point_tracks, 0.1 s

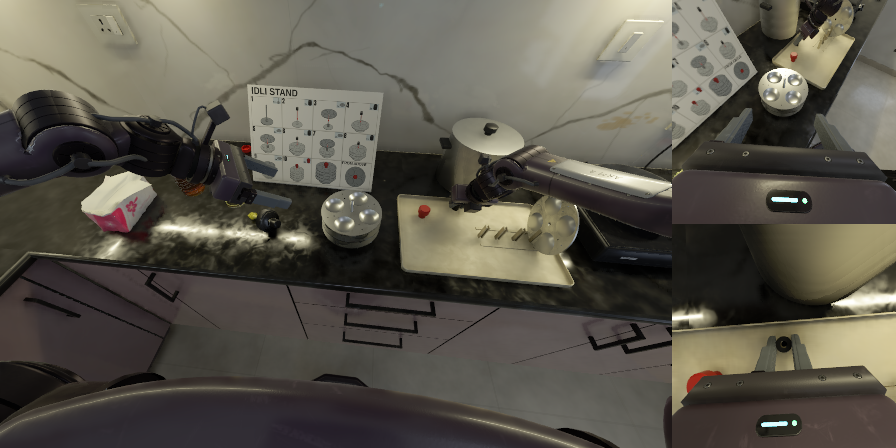R 385 -63 762, 5 17 98, 99 8 -7, 21. L -118 -76 482, 70 15 70, 40 72 -56, 90. Base. Head 6 52. Camera 1447, 0 -62 -79
0: (476.8, 191.7, 0.644)
1: (450.3, 202.6, 0.763)
2: (463.5, 203.6, 0.760)
10: (212.7, 165.9, 0.399)
11: (283.6, 203.5, 0.452)
12: (269.0, 168.6, 0.513)
base: (0.000, 0.000, 0.000)
head: (0.107, 0.903)

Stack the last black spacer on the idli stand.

0: (479.4, 188.1, 0.632)
1: (455.4, 200.0, 0.751)
2: (462.0, 200.5, 0.750)
